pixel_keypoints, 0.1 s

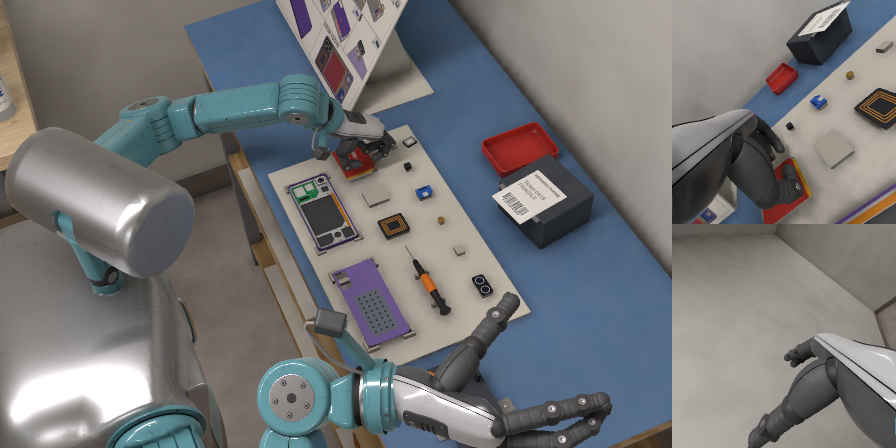R 183 111 799, 83 -53 14, 52 66 -54, 96, tips 15 -12 123, 21 106 124, 4 106 125. L 56 -110 1715, 8 63 77, -91 36 -19, 11, tips 17 -28 106, 17 -65 107, 6 -44 74. Base. Camera 1305, -9 -63 -78

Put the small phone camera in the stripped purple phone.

R597811500670620500757770500 L550335501546409501558401501t500499500i500502500m500500499
